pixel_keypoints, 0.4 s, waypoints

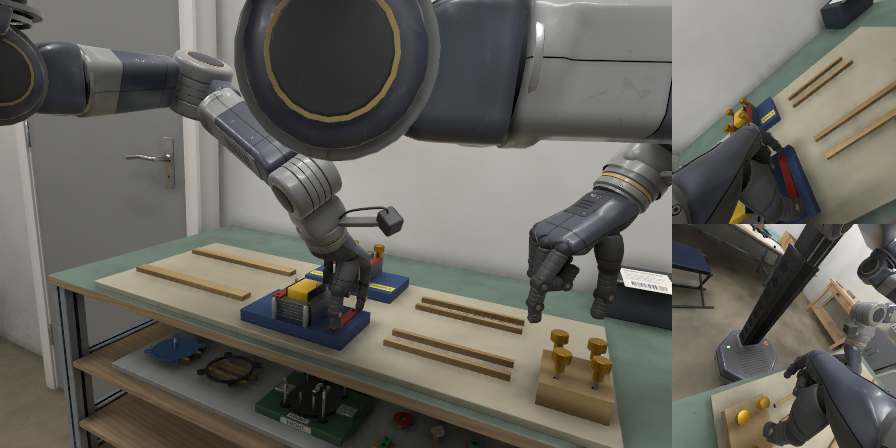R 265 98 501, -5 97 23, -98 0 -22, 46, tips 15 5 124, 15 88 125, 6 44 74, -10 40 66, -22 39 59. L 20 133 664, -4 97 23, -46 18 -87, 46, tips 15 -5 124, 15 -88 125, 6 -43 74, -10 -40 66, -21 -39 59. Base. Camera 329, 4 -97 -23

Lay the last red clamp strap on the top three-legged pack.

R747473500751624499706628501t500500500i500500500m500500501r500500500l501500500 L516518501505641513519624490t500498500i500507500m500500501r500500500l500501500 B500500500
